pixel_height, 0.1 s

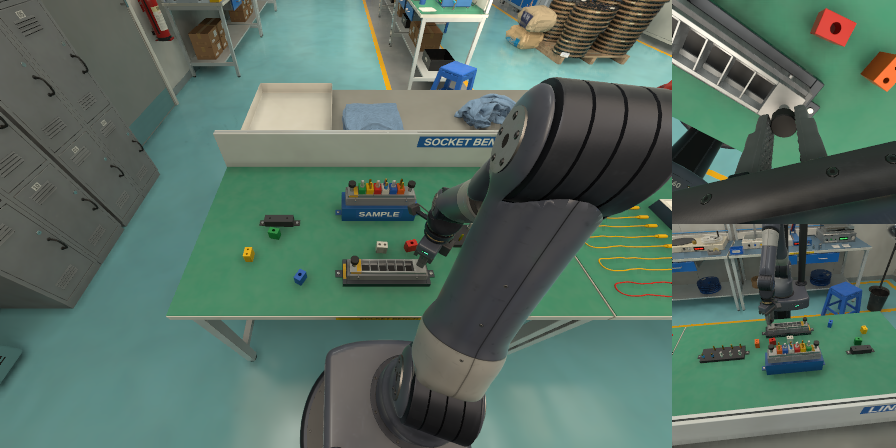R 247 624 367, 0 100 0, 62 0 78, 23. Base. Head 0 52. Camera 713, 0 78 62, 100 0 0

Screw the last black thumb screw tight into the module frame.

R423259089500555500492 B500500500
